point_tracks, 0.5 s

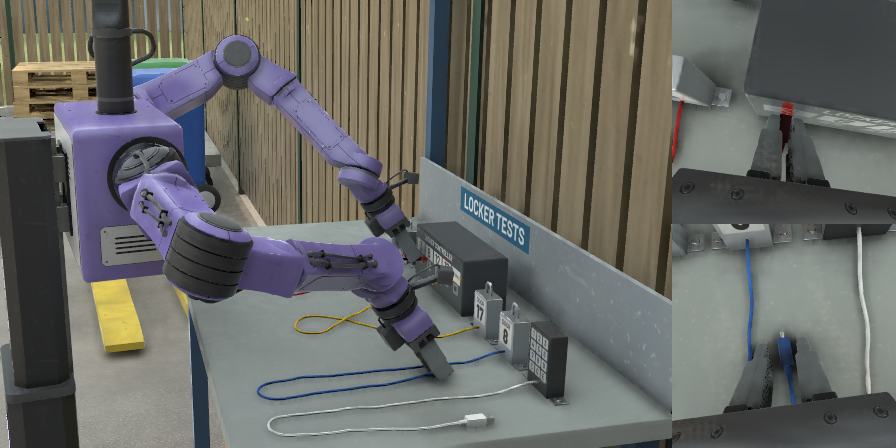R 159 224 1467, 50 76 41, 36 25 -90, 27. L 157 60 1922, 52 78 35, 24 26 -94, 11. Base. Camera 1506, 0 -96 -27
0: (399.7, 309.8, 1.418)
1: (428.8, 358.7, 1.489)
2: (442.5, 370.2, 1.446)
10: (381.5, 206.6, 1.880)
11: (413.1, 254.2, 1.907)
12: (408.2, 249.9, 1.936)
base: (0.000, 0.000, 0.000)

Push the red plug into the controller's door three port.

0: (399.7, 310.4, 1.418)
1: (432.8, 362.5, 1.477)
2: (438.6, 367.4, 1.459)
10: (380.8, 206.8, 1.879)
11: (413.5, 255.5, 1.899)
12: (406.4, 249.2, 1.942)
